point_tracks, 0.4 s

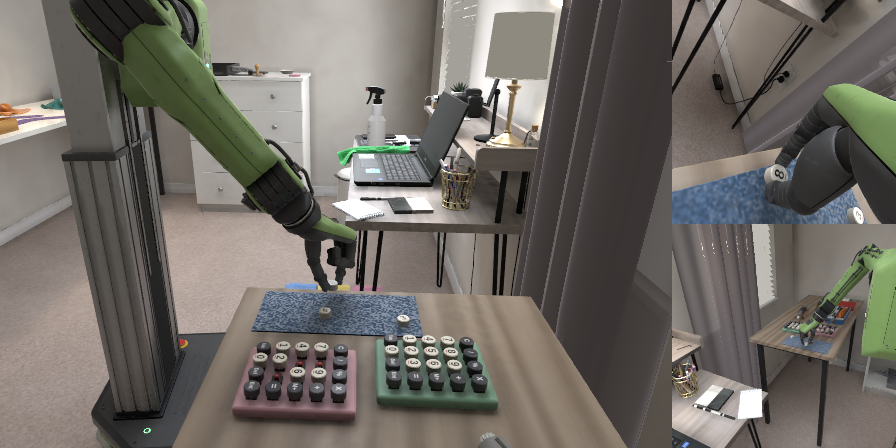R -6 99 827, 9 95 29, 75 -26 61, 7, tips 15 31 124, 16 60 126, 7 45 62, -10 43 56. Base. Camera 434, 1 -93 -37
0: (325.0, 214.0, 0.792)
1: (325.9, 282.0, 0.818)
2: (337.5, 276.9, 0.835)
3: (0.015, 0.031, 0.124)
4: (0.016, 0.060, 0.126)
5: (0.007, 0.045, 0.062)
6: (-0.010, 0.043, 0.056)
base: (0.000, 0.000, 0.000)

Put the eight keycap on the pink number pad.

0: (320.7, 212.1, 0.804)
1: (318.2, 280.6, 0.820)
2: (329.3, 279.5, 0.825)
3: (0.016, 0.042, 0.121)
4: (0.017, 0.050, 0.122)
